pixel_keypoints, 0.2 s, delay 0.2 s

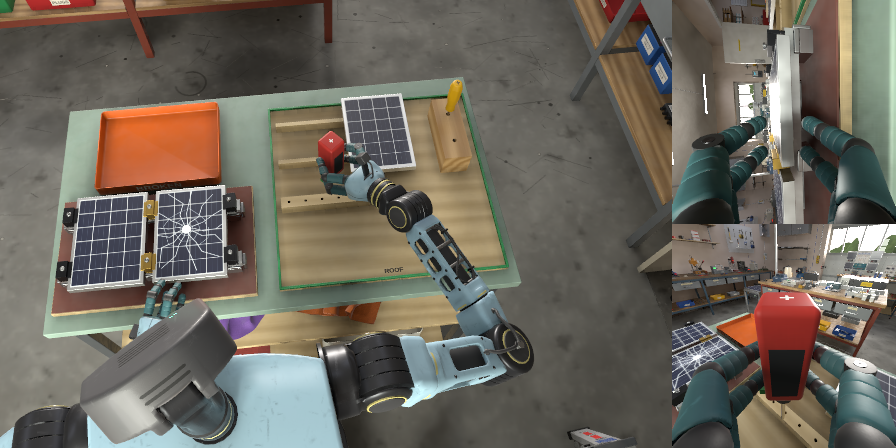R -9 -134 1176, -68 -50 54, 71 -64 29, 34, tips 19 -24 130, 19 26 131, -19 25 131, -19 -25 131. L -370 153 1246, 17 -79 59, -3 59 80, 36, tips 19 26 131, 19 -26 131, -19 -26 131, -19 26 131. Base. Camera 2145, 1 -45 -89

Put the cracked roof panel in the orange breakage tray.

R535443499488413501501396498t500538478i500447460m500447460r500552461 L318663507t500500500i500499499m500499499r500501499 B500500500
